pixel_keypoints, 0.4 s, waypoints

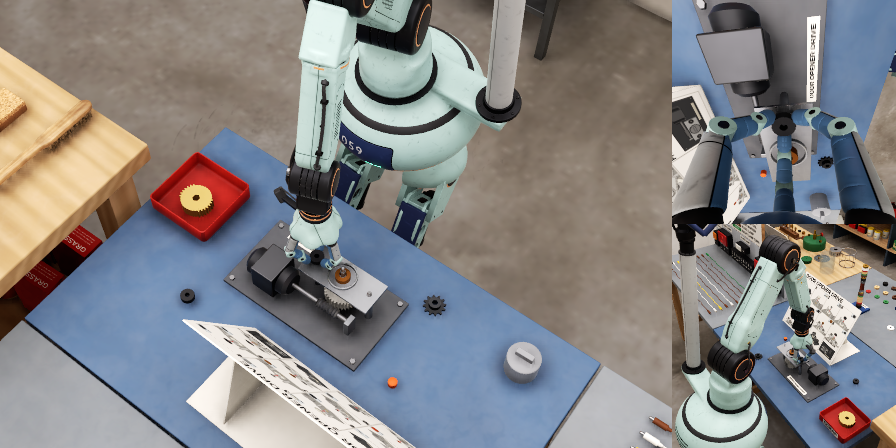R -36 60 1876, 0 55 83, 96 -25 16, 23, tips 0 -20 146, 17 9 146, -17 10 146. Base. Camera 1711, 0 -55 -84

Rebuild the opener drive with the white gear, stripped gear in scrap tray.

R479493500474541504485551496t500513493i482490489m518488489 B500500500
